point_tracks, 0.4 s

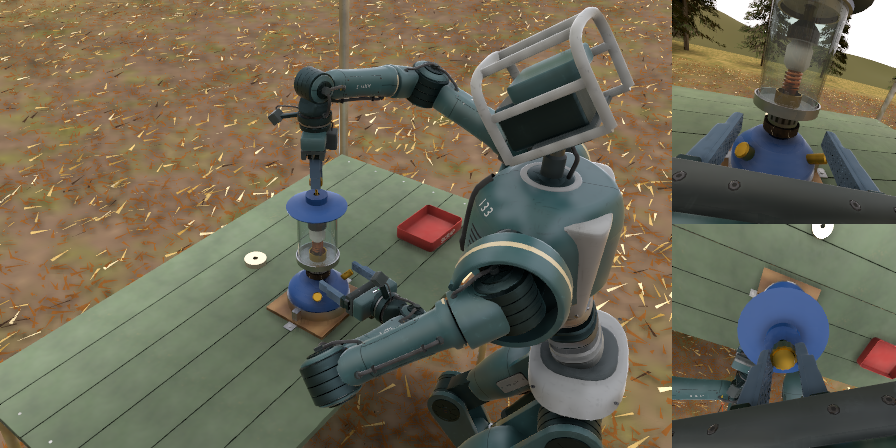R -41 -95 1343, 1 83 55, 8 -55 83, 27. L 11 117 1414, -68 -41 60, 73 -38 57, 90. Base. Camera 1015, 0 -83 -56
0: (314.2, 126.2, 1.277)
1: (314.4, 183.8, 1.324)
2: (316.8, 172.9, 1.363)
10: (379.0, 301.7, 1.342)
11: (357.3, 265.4, 1.446)
12: (321.5, 286.4, 1.383)
base: (0.000, 0.000, 0.000)

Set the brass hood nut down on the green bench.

0: (327.4, 107.0, 1.298)
1: (326.6, 161.3, 1.356)
2: (329.1, 157.1, 1.372)
10: (378.5, 301.4, 1.343)
11: (353.7, 267.0, 1.441)
12: (324.5, 284.2, 1.389)
